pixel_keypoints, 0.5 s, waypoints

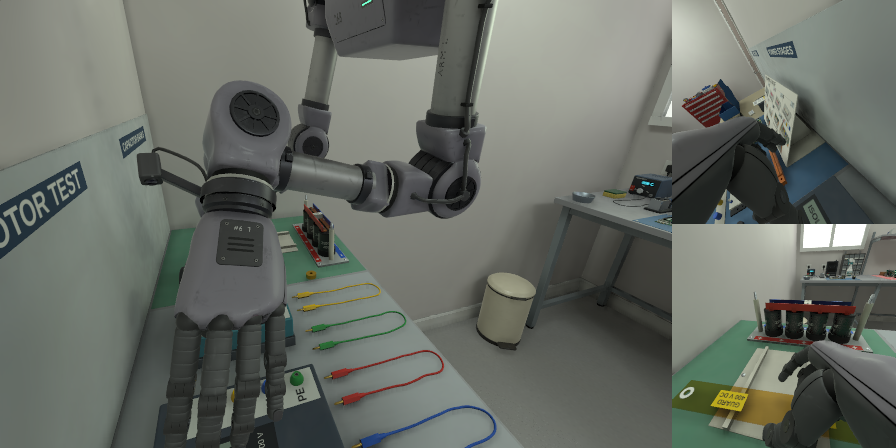R -285 41 1053, -22 54 81, 96 -3 28, 36, tips 15 11 124, 24 81 125, 5 43 74, -11 40 66, -27 38 59. L -114 127 269, -21 92 32, -26 -37 89, 96, tips 15 12 123, 26 -105 124, 5 -106 125, -16 -106 122, -40 -102 103. Base. Camera 499, 2 -92 -39

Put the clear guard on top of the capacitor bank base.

R415497520405526516424525519t500500500i500500500m500501499r500500500l500500500 B500500500
